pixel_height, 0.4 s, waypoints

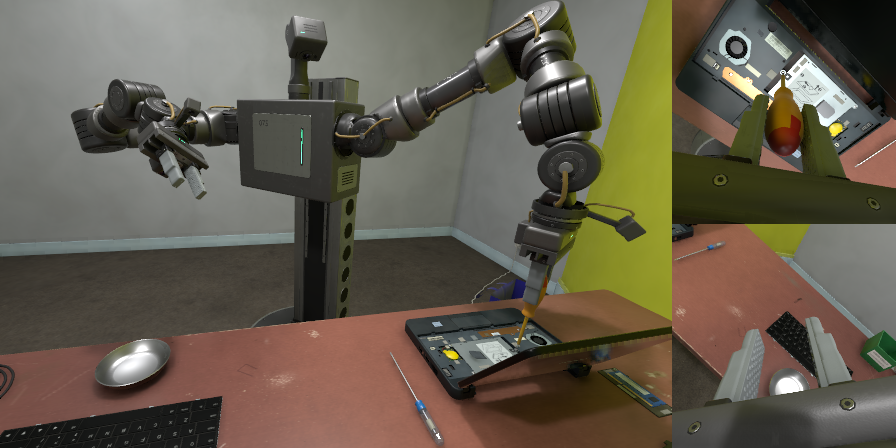R -244 114 514, 54 46 -71, -43 -57 -70, 36. L 342 253 448, 0 100 0, -74 0 -67, 27. Camera 389, 2 32 95, 100 -5 0

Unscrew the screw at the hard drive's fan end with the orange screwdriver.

R187185274 L533293133500393500473
